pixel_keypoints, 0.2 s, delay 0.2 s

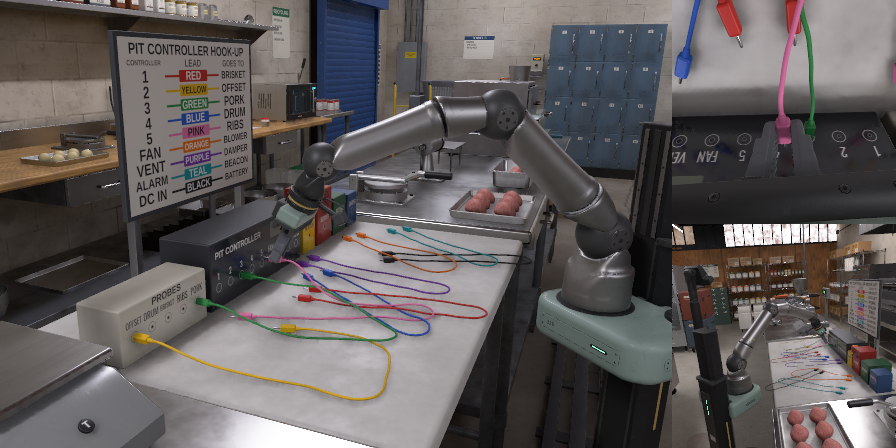R -122 64 1253, -42 83 36, -31 24 -92, 12. Camera 478, 1 -97 -26

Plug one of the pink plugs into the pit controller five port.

R464485544445550541440554551
